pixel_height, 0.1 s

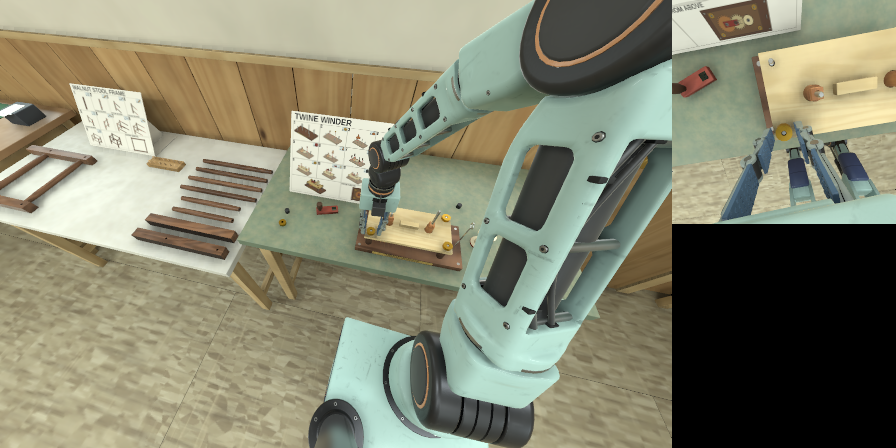R 112 583 390, 1 100 1, 99 0 -14, 37. Base. Camera 692, 0 82 57, 100 0 0

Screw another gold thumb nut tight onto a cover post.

R371227108500457501478 B500500500
